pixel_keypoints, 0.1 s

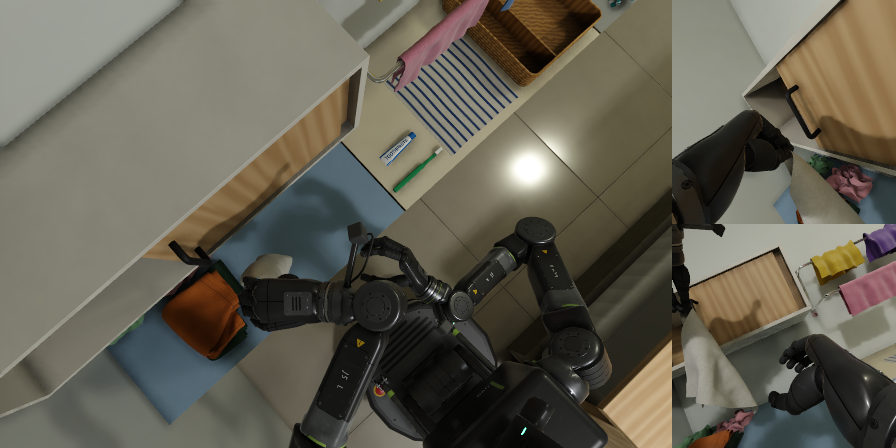R 68 90 966, -99 -5 15, -2 -91 -42, 46, tips 15 16 124, 21 77 126, 4 78 126, -13 78 122, -28 80 109. L -136 98 717, -58 -3 81, 81 -4 58, 0, tips 14 -48 123, 21 -53 127, 3 -46 125, -13 -47 121, -27 -49 109. Base. Camera 1179, 0 -12 -99

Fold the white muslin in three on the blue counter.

R583580503526585504531545494t500499500i500501500m500500500r500500500l500499500 L457600492426582495412584491t505473486i498522490m502507496r500500500l500500500 B500500500
